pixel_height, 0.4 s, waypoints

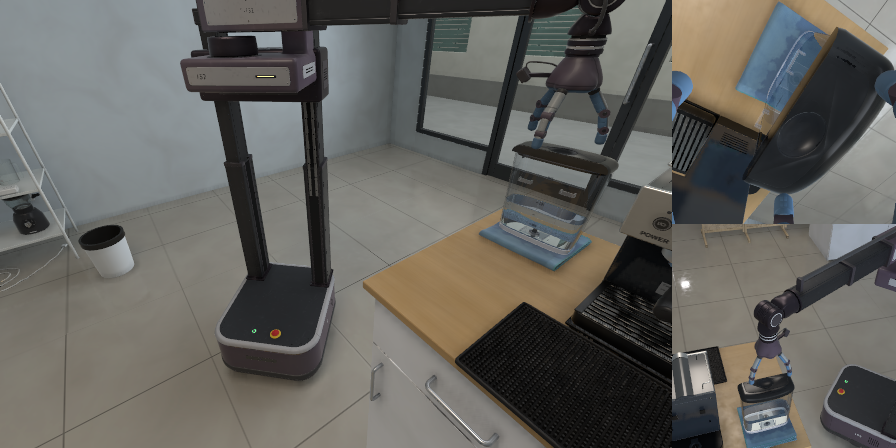R 465 203 680, 2 100 1, 81 -2 59, 140, tips 0 -78 147, 67 39 147, -68 39 147. Camera 482, -1 52 85, 100 2 0

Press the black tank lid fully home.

R500128280500500501502t500495500i502502500m497502500
